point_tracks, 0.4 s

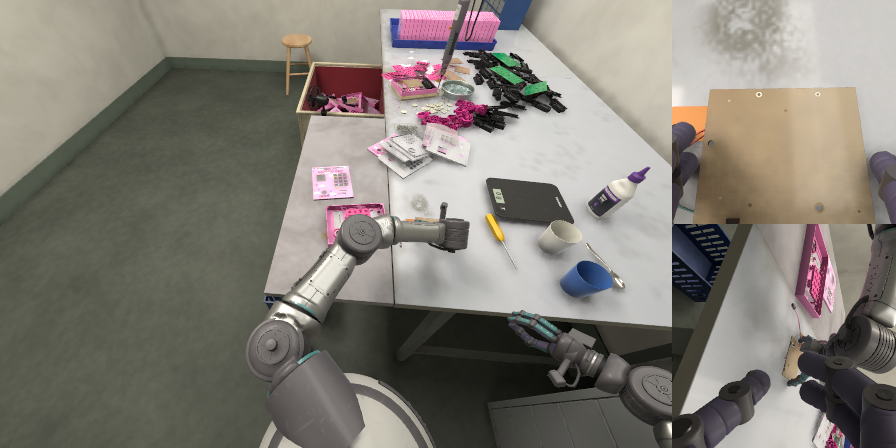R 334 183 485, -59 -30 75, -26 -80 -53, 12, tips 0 -12 96, 8 12 97, -8 12 97. L 273 8 747, 8 -8 99, 98 19 -7, 79, tips 0 45 96, 8 -44 97, -8 -44 97. Camera 611, 0 -61 -79
0: (603.0, 368.6, 0.395)
1: (514.3, 327.1, 0.493)
2: (516.1, 316.5, 0.476)
3: (0.000, -0.012, 0.096)
4: (0.008, 0.012, 0.097)
5: (-0.008, 0.012, 0.097)
10: (444.5, 230.3, 0.628)
11: (447.9, 229.3, 0.744)
12: (413.3, 222.6, 0.751)
13: (0.000, 0.045, 0.096)
14: (0.008, -0.044, 0.097)
15: (-0.008, -0.044, 0.097)

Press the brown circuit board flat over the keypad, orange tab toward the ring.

0: (603.0, 368.6, 0.395)
1: (514.3, 327.0, 0.493)
2: (516.1, 316.5, 0.476)
5: (-0.008, 0.011, 0.097)
10: (444.6, 230.6, 0.629)
11: (444.4, 229.1, 0.746)
12: (416.3, 223.5, 0.751)
13: (0.000, 0.034, 0.096)
14: (0.008, -0.033, 0.097)
15: (-0.008, -0.034, 0.097)
